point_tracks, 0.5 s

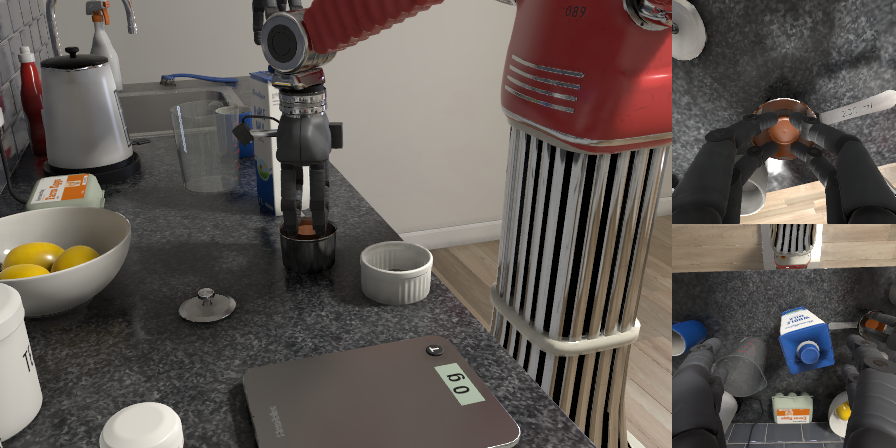R -91 -287 999, 2 92 40, 28 38 -88, 126, tips 18 -74 147, 18 74 147, -18 74 147, -18 -74 147. L -38 -4 855, 2 92 39, 7 -39 92, 11, tips 19 13 147, 18 -14 147, -18 -14 147, -18 16 147. Camera 397, -2 -92 -40
0: (272.9, -41.8, 0.951)
1: (268.5, 35.4, 1.063)
2: (287.0, 46.9, 0.934)
3: (0.018, -0.074, 0.147)
4: (0.018, 0.074, 0.147)
5: (-0.018, 0.074, 0.147)
6: (-0.018, -0.074, 0.147)
10: (303.4, 133.5, 0.807)
11: (308.0, 215.9, 0.869)
12: (305.6, 224.9, 0.840)
13: (0.019, 0.013, 0.147)
14: (0.018, -0.014, 0.147)
15: (-0.018, -0.014, 0.147)
16: (-0.018, 0.016, 0.147)

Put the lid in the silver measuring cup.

0: (273.0, -41.8, 0.951)
1: (268.6, 35.4, 1.063)
2: (287.1, 47.0, 0.934)
10: (303.0, 135.8, 0.808)
11: (307.8, 217.1, 0.873)
12: (304.8, 228.0, 0.838)
13: (0.018, 0.017, 0.147)
14: (0.018, -0.017, 0.147)
15: (-0.018, -0.017, 0.146)
16: (-0.018, 0.017, 0.146)
